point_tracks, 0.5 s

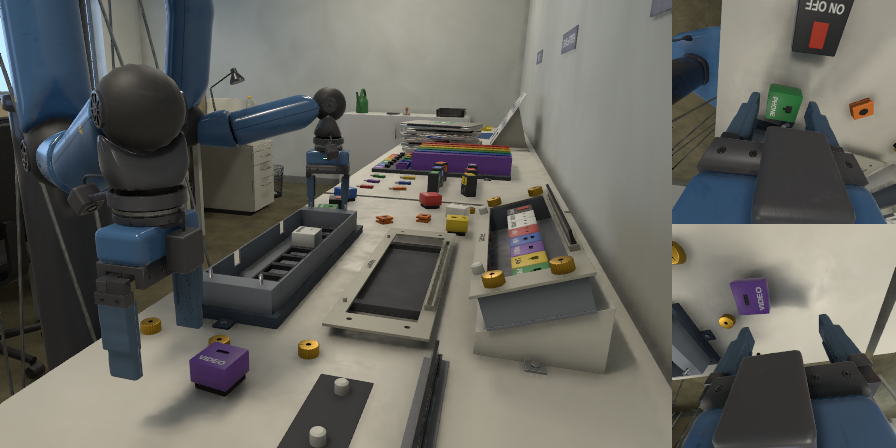R -175 113 511, -1 96 27, -28 26 -92, 94. L -19 -47 1186, -1 96 27, 100 4 -8, 66. Base. Camera 1118, 2 -96 -27
0: (149.4, 220.5, 0.478)
1: (190.5, 312.9, 0.564)
2: (121.1, 366.2, 0.458)
10: (327.5, 150.5, 1.153)
11: (345.5, 203.1, 1.182)
12: (308.6, 201.9, 1.190)
base: (0.000, 0.000, 0.000)

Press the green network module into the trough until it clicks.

0: (149.4, 220.7, 0.478)
1: (190.6, 313.1, 0.563)
2: (121.2, 366.4, 0.458)
10: (327.3, 157.2, 1.157)
11: (342.7, 209.4, 1.187)
12: (311.1, 208.3, 1.193)
